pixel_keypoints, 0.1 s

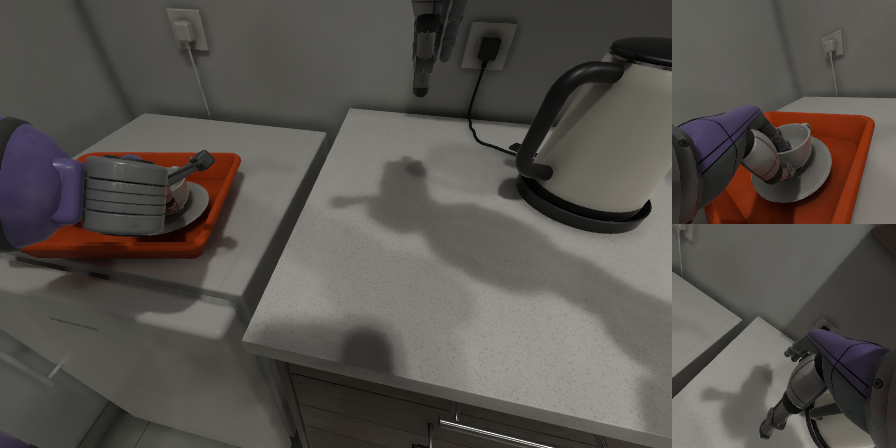R 99 -180 350, 0 73 69, 22 -67 71, 96, tips 15 -12 123, 21 106 124, 4 106 125, -13 107 122. L -283 -41 507, -5 32 95, 75 63 -18, 10, tips 15 -30 124, 23 -53 126, 7 -57 124, -11 -42 57. Camera 315, 0 -73 -69

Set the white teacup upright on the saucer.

R611096500 L285406499338474497321450502t500502500i500487499m500495501r500500506
